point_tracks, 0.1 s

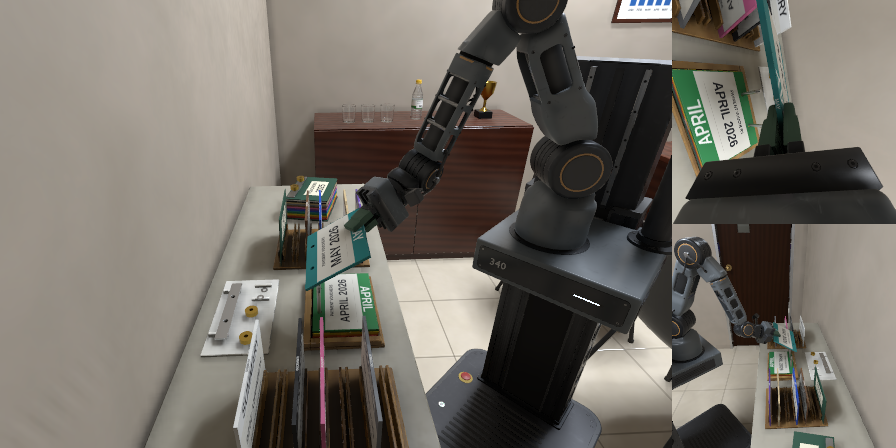R 38 8 763, -73 64 -23, -52 -75 -41, 5. Base. Camera 569, -1 -89 -46
0: (396.7, 189.5, 0.791)
1: (357.4, 231.9, 0.768)
2: (351.1, 222.5, 0.758)
base: (0.000, 0.000, 0.000)

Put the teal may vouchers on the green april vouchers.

0: (402.3, 209.5, 0.825)
1: (359.8, 243.4, 0.794)
2: (356.5, 235.5, 0.785)
